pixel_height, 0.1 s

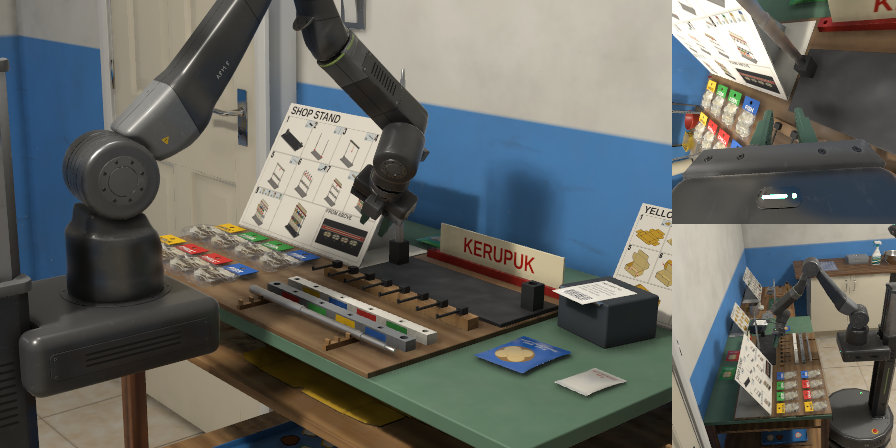R 74 494 1860, -15 72 67, 80 49 -35, 30. Base. Camera 617, 0 26 97, 100 -1 0

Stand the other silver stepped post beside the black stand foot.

R367226119496511515500 B500500500
